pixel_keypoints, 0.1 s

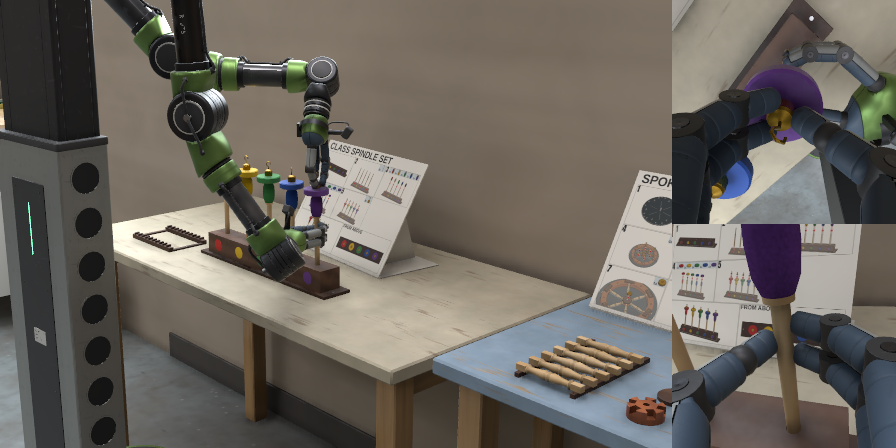R -48 14 2208, 55 -22 81, 84 14 -53, 6, tips 0 -12 145, 12 12 146, -12 12 146. L -45 -98 2181, 1 95 30, -25 29 -92, 7, tips 0 13 144, 12 -11 146, -12 -11 146. Base. Camera 740, 0 -96 -26

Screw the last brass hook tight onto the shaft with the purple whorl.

R455528496475507498483509501t500513495i500491497m500489496 L478356501476436503482433497t500491496i500508497m500507497 B500500500
